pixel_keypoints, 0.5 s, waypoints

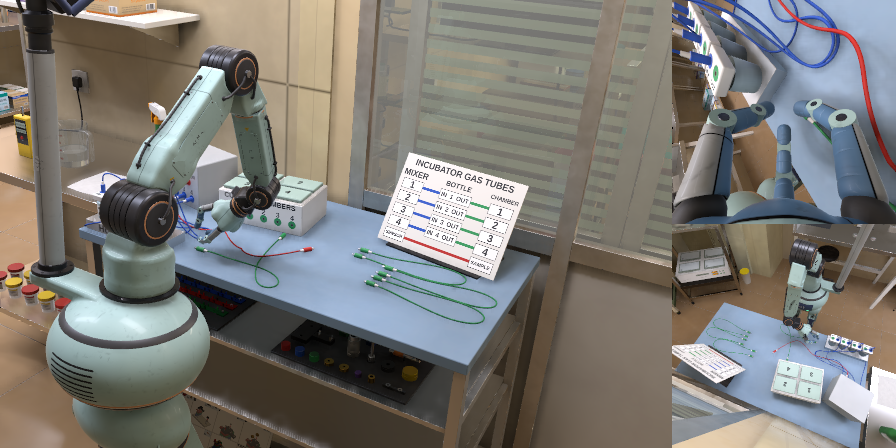R -365 21 1905, -72 42 56, 54 84 7, 26, tips 0 -21 147, 19 10 147, -18 11 147. Base. Camera 897, 5 -91 -42

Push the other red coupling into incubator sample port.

R402462501364487484378505496t500500501i501501500m499500500 B500500500
